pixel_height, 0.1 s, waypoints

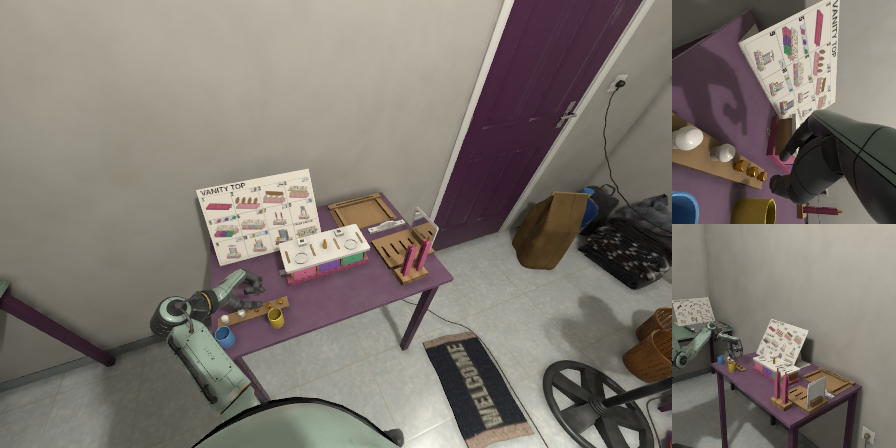R -244 719 426, 64 76 12, -1 -15 99, 14, tips 20 33 149, 21 79 150, 8 52 90, -14 48 80. Base. Head -23 43. Camera 805, 0 69 73, 100 0 0

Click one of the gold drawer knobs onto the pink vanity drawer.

R252300071496496495501t500499500i500500500m500500500r500500499 B499500500 E500505
